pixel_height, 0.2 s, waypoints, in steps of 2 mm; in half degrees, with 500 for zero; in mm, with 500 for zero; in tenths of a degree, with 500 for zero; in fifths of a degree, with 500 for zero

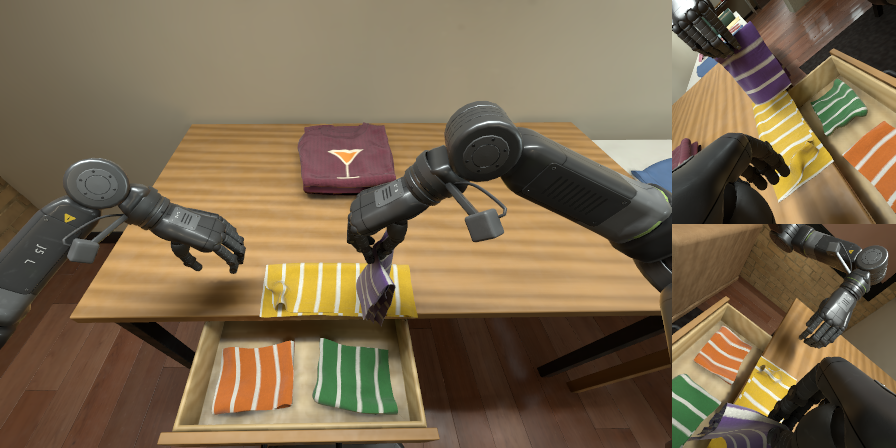R 61 367 254, 3 100 0, -100 3 0, 1, tips 15 35 124, 22 51 126, 4 52 126, -12 48 122, -28 49 109. L -231 452 283, 0 100 0, -100 0 0, 53, tips 15 -12 124, 21 -81 125, 4 -81 125, -12 -82 122, -28 -83 109. Base. Head 0 46. Camera 1375, 0 76 65, 100 0 0

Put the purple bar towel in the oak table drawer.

R381271502499500500499t504532486i497481491m501489494r500500500l500500500 L214265462500500500501t500500500i500500500m500500500r500500500l500500500 B500500500
